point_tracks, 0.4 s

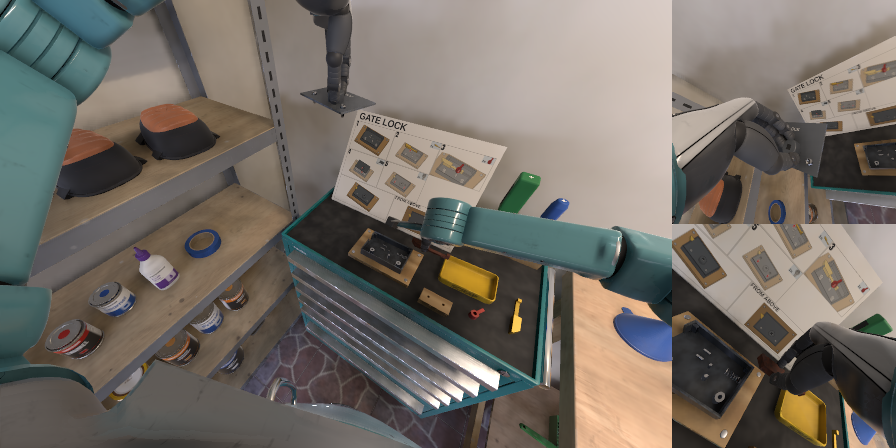R 229 51 583, 3 65 76, 56 -64 53, 3, tips 15 34 124, 16 59 125, 7 44 63. L 0 -211 363, 0 68 73, -8 73 -68, 18, tips 15 -29 124, 25 -62 125, 6 -61 125. Base. Camera 543, 0 -69 -73
0: (440.6, 210.2, 0.492)
1: (424.0, 246.2, 0.577)
2: (427.1, 240.0, 0.589)
3: (0.015, 0.034, 0.124)
4: (0.016, 0.059, 0.125)
5: (0.007, 0.044, 0.063)
10: (334.5, -22.7, 0.275)
11: (333.7, 92.8, 0.350)
12: (335.7, 85.0, 0.376)
13: (0.015, -0.029, 0.124)
14: (0.025, -0.062, 0.125)
15: (0.006, -0.061, 0.125)
base: (0.000, 0.000, 0.000)

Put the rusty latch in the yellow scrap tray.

0: (486.9, 225.8, 0.469)
1: (462.7, 260.5, 0.554)
2: (464.8, 254.6, 0.565)
3: (0.017, 0.052, 0.118)
4: (0.019, 0.043, 0.119)
10: (334.6, -23.3, 0.275)
11: (334.2, 90.9, 0.354)
12: (335.4, 86.1, 0.370)
13: (0.016, -0.044, 0.120)
14: (0.024, -0.056, 0.123)
15: (0.006, -0.051, 0.120)
